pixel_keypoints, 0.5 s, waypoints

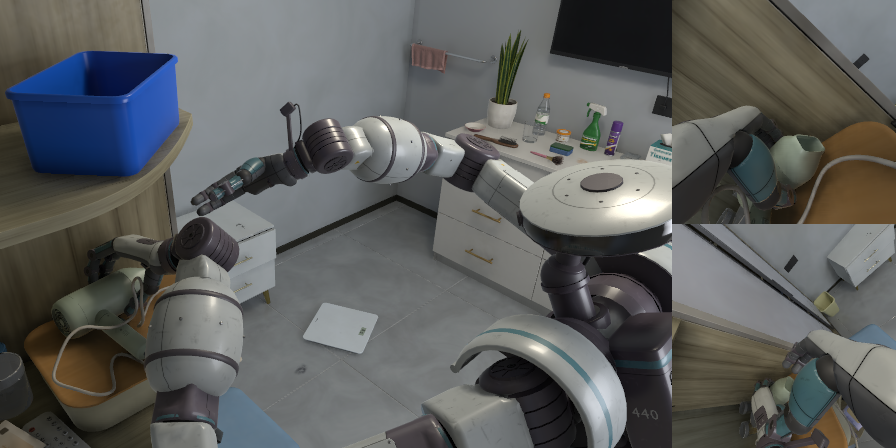R -245 -50 1083, -75 48 -46, -47 11 88, 90, tips 21 3 153, 30 113 155, 6 113 154. L -420 129 1074, -55 75 37, 75 64 -18, 70, tips 15 -14 153, 31 -103 155, 7 -106 155. Camera 781, 3 -87 -49

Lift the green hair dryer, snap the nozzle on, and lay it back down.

R423421501382454498365467503t500500500i500500500m500500500 L309529500296617501269578498t508439481i498541490m500526493
